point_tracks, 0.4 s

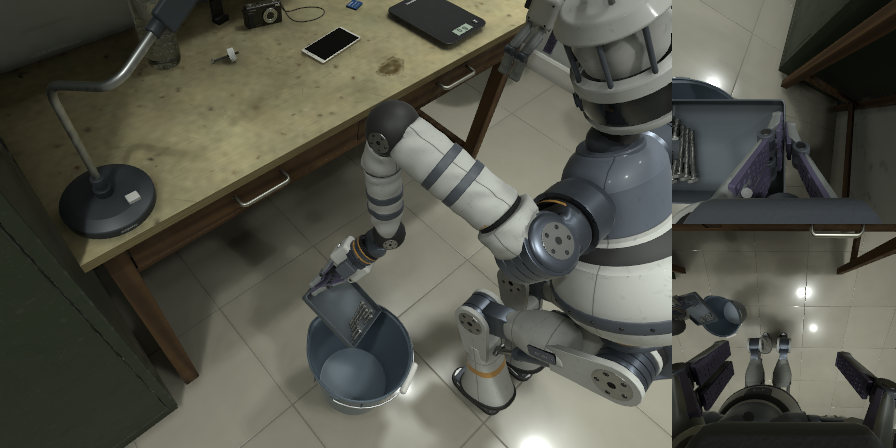R 381 -317 922, -5 59 81, 76 -50 41, 120. L -42 139 1081, -65 53 55, -68 -72 -13, 2. Camera 1443, 4 -59 -81
0: (553.5, 4.0, 0.826)
1: (506.1, 75.9, 0.893)
2: (547.9, 50.4, 0.951)
10: (351.6, 258.1, 1.016)
11: (313.5, 279.8, 1.080)
12: (320.0, 286.5, 1.083)

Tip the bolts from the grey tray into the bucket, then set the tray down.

0: (553.3, 4.0, 0.826)
1: (506.0, 76.0, 0.894)
2: (547.9, 50.4, 0.951)
10: (369.7, 284.3, 1.060)
11: (325.7, 290.5, 1.121)
12: (329.8, 296.8, 1.128)
